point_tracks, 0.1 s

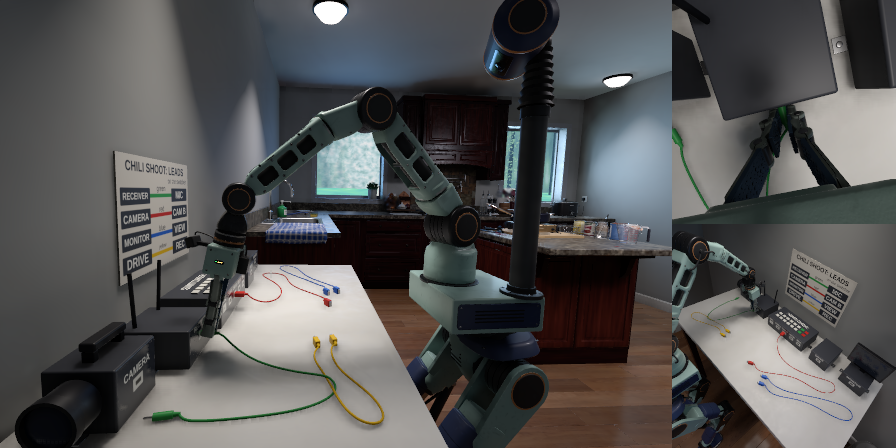R -269 218 712, -24 97 8, -7 -10 99, 11. Base. Camera 352, 2 -100 -10
0: (221.3, 271.1, 0.703)
1: (207.3, 327.6, 0.696)
2: (211.6, 321.9, 0.727)
base: (0.000, 0.000, 0.000)

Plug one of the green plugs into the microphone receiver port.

0: (222.1, 272.0, 0.703)
1: (208.2, 328.0, 0.699)
2: (211.9, 323.1, 0.725)
